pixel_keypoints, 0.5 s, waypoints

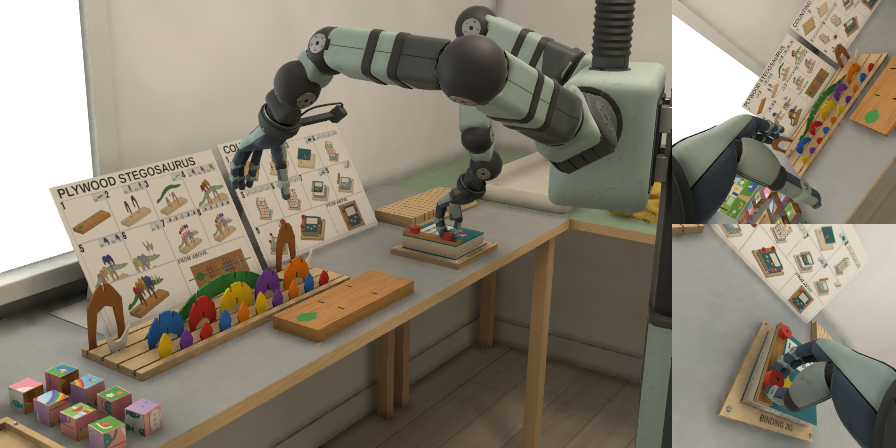R 258 20 2043, 1 96 29, -56 -24 79, 18, tips 12 23 104, 21 53 105, 6 54 105, -8 34 49. L -113 -58 1438, 0 96 29, 68 21 -70, 81, tips 13 10 103, 18 -89 104, 3 -89 105, -11 -90 102. Base. Camera 694, 0 -96 -30

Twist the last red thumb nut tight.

R614437500614515502610511498t504528488i497486495m499485493r500501499 L427334500449453500410437500 B500500500
